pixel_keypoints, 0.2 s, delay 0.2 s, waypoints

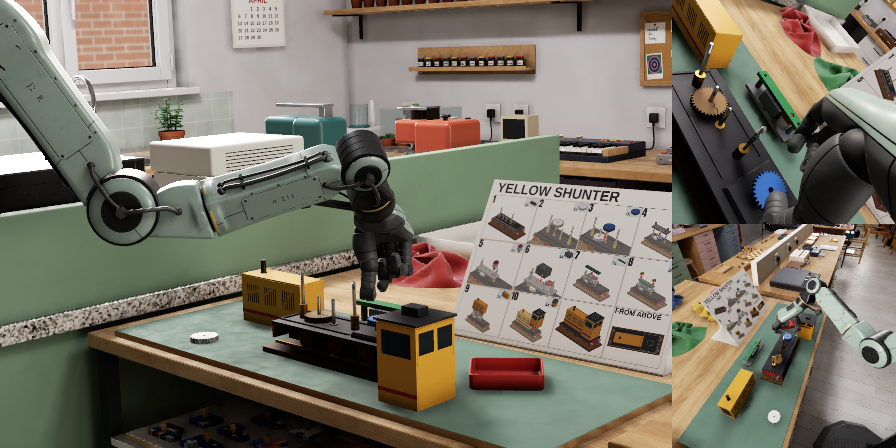R 66 114 1730, 5 99 16, 30 -17 94, 31, tips 22 22 130, 21 91 132, 8 52 88, -13 48 78. Camera 532, -4 -99 -17

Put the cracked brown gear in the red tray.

R499476535496590534508579535t500500500i500499500m499500501r500500501
